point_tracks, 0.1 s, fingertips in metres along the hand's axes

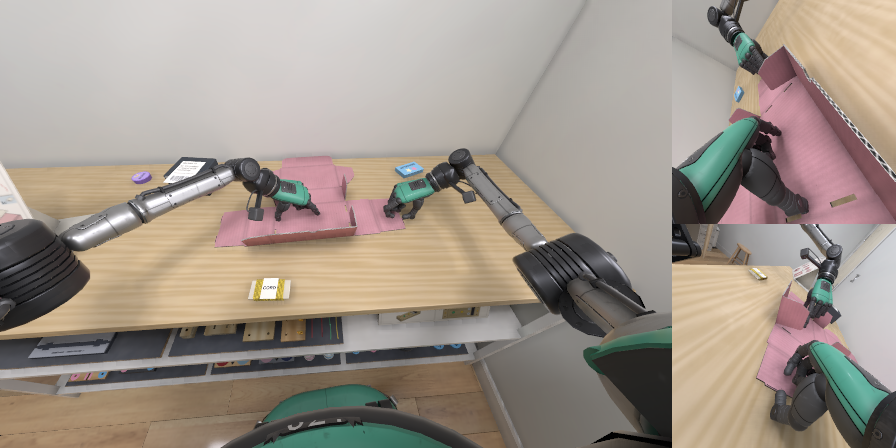R 182 -17 675, -21 68 71, -97 -8 -21, 13, tips 17 26 108, 18 65 108, 6 43 74, -10 41 66, -22 39 59. L -111 -26 662, -7 48 88, -98 15 -16, 70, tips 16 11 122, 15 -105 124, 6 -44 74, -10 -40 66, -21 -39 60. Base. Head -8 43. Camera 488, 1 -67 -74
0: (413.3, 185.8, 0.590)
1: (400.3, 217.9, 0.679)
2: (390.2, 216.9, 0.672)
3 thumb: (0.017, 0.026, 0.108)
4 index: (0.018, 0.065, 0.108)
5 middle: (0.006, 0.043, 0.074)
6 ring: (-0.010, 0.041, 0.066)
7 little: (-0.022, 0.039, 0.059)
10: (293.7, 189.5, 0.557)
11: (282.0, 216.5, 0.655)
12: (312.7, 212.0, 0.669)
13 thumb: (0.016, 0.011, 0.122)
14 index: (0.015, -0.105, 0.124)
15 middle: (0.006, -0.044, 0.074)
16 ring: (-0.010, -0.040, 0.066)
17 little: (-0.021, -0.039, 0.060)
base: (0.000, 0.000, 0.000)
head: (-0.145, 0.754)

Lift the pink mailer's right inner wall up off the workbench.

0: (415.1, 183.7, 0.588)
1: (397.7, 216.1, 0.674)
2: (388.8, 214.5, 0.666)
3 thumb: (0.017, 0.028, 0.106)
4 index: (0.017, 0.064, 0.107)
5 middle: (0.006, 0.044, 0.074)
6 ring: (-0.010, 0.040, 0.066)
7 little: (-0.021, 0.039, 0.059)
10: (295.0, 194.8, 0.572)
11: (284.2, 220.4, 0.668)
12: (309.5, 217.5, 0.682)
13 thumb: (0.017, 0.008, 0.123)
14 index: (0.021, -0.091, 0.128)
base: (0.000, 0.000, 0.001)
head: (-0.144, 0.753)
